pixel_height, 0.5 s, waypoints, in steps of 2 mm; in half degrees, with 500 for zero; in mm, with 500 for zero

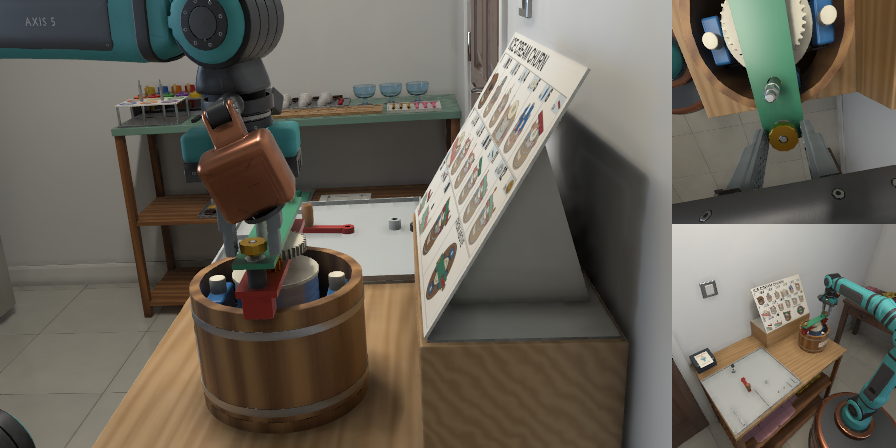R -103 252 707, 0 100 0, 100 0 -4, 34. Camera 1284, -2 32 95, 100 7 0

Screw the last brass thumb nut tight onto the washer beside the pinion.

R252242516500358499500
